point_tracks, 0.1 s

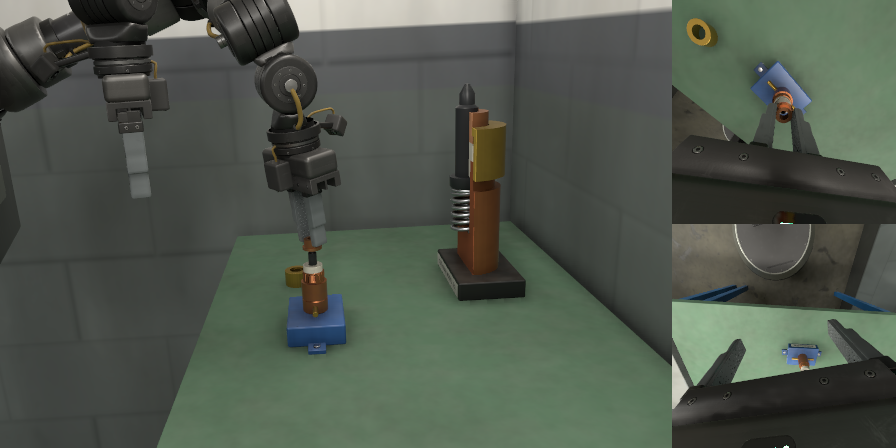R -236 -56 744, 5 96 28, -32 -25 91, 110. L -33 14 856, 15 93 35, 60 20 -78, 21. Base. Camera 1246, -5 -96 -28
0: (123.2, 73.2, 0.710)
1: (139.4, 187.1, 0.685)
2: (135.8, 167.0, 0.803)
10: (296.0, 148.7, 0.815)
11: (319.4, 236.2, 0.840)
12: (302.5, 230.1, 0.872)
base: (0.000, 0.000, 0.000)

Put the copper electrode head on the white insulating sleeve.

0: (122.8, 73.2, 0.710)
1: (139.0, 187.1, 0.684)
2: (135.5, 167.0, 0.803)
10: (295.8, 158.8, 0.818)
11: (315.0, 243.9, 0.852)
12: (306.6, 240.7, 0.868)
